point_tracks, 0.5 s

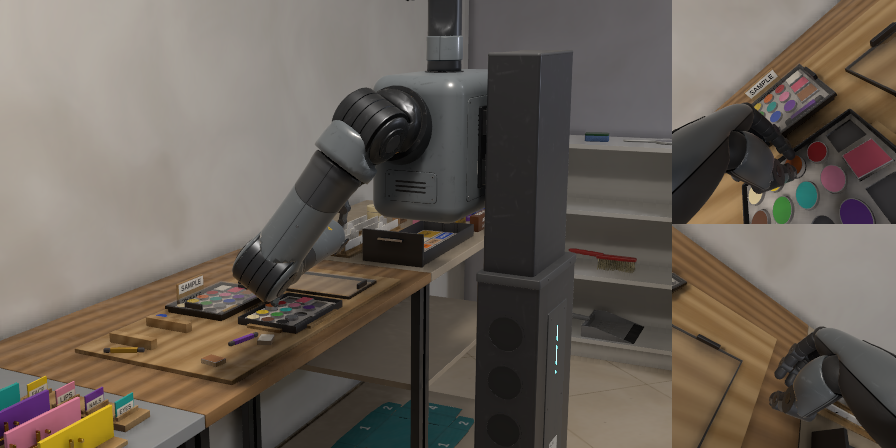R -4 4 2242, 1 98 22, -81 -12 57, 16, tips 17 30 124, 25 63 124, 6 63 124, -13 40 67. L -143 161 1942, 1 98 22, 88 9 -46, 0, tips 16 -35 124, 24 -57 126, 6 -45 64, -13 -42 56. Base. Camera 611, -1 -98 -21
0: (332.8, 176.7, 2.215)
1: (339.2, 225.3, 2.231)
2: (327.4, 223.5, 2.252)
3: (0.017, 0.030, 0.124)
4: (0.025, 0.063, 0.124)
5: (0.006, 0.063, 0.124)
6: (-0.013, 0.040, 0.067)
10: (267.1, 243.5, 1.916)
11: (272.5, 298.3, 1.938)
12: (264.6, 297.1, 1.947)
13: (0.016, -0.035, 0.124)
14: (0.024, -0.057, 0.126)
15: (0.006, -0.045, 0.064)
16: (-0.013, -0.042, 0.056)
base: (0.000, 0.000, 0.000)

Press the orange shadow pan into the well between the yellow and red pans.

3: (0.017, 0.031, 0.124)
6: (-0.013, 0.040, 0.066)
10: (267.3, 249.3, 1.919)
11: (272.7, 304.0, 1.941)
12: (264.8, 302.8, 1.950)
13: (0.018, -0.047, 0.120)
14: (0.023, -0.044, 0.121)
